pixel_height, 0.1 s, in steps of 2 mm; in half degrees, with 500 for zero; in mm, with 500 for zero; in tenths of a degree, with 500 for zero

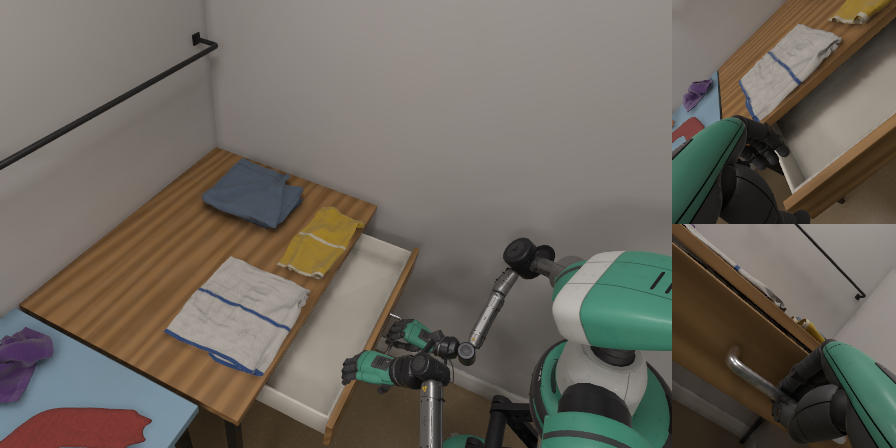R 270 1203 810, -58 76 31, -69 -65 31, 0, tips 15 43 122, 20 53 125, 4 50 125, -13 56 122, -28 59 110. L 164 1014 576, -8 100 5, 85 9 -52, 58, tips 15 -10 124, 21 -83 125, 4 -83 125, -12 -84 122, -28 -86 109. Base. Camera 1952, 6 67 74, 100 -9 0

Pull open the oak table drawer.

R393343377500500501500t505528484i499480491m501492495r500496498l501497499 L367380470500500500501t500500500m500500500r500500500l500500500 B500500500
